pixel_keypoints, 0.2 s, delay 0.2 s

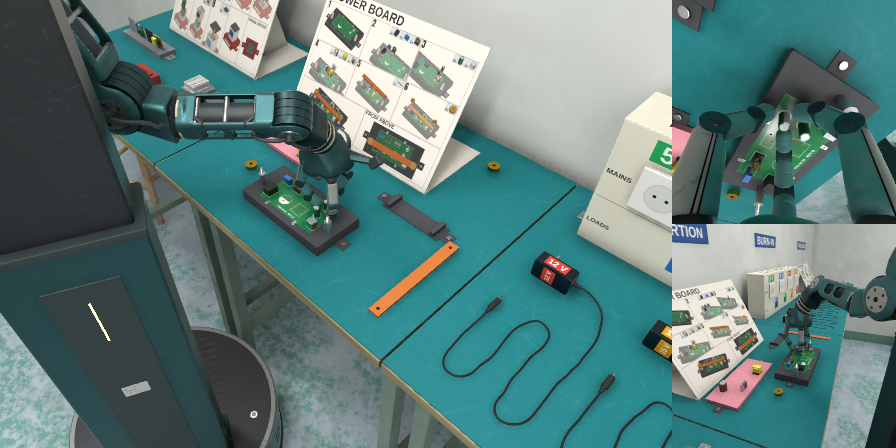R -17 -41 1049, 0 70 72, -72 50 -48, 22, tips 0 -19 153, 17 10 153, -17 10 153. Base. Camera 754, -2 -71 -71

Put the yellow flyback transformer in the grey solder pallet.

R488384491500450494480470489t500494500i505503500m495502500 B500500500
